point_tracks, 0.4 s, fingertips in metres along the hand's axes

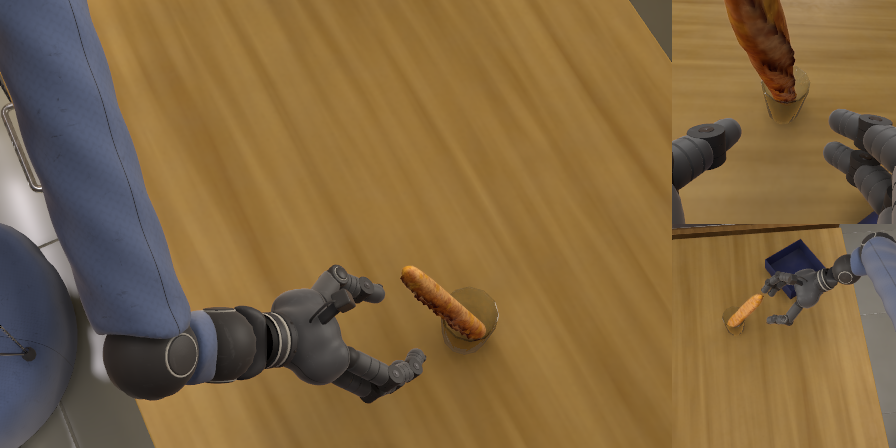R 60 125 1333, 68 1 73, 38 85 -36, 71, tips 0 -48 177, 15 46 178, -15 46 178. Camera 1454, -2 -38 -92
0: (315.4, 334.7, 1.246)
1: (370.3, 294.5, 1.350)
2: (401.0, 362.2, 1.317)
3 thumb: (0.000, -0.048, 0.177)
4 index: (0.015, 0.046, 0.178)
5 middle: (-0.015, 0.046, 0.178)

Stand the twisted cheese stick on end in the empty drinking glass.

0: (282.1, 345.0, 1.229)
1: (339.2, 303.7, 1.334)
2: (370.3, 372.4, 1.300)
3 thumb: (0.000, -0.049, 0.177)
4 index: (0.015, 0.047, 0.178)
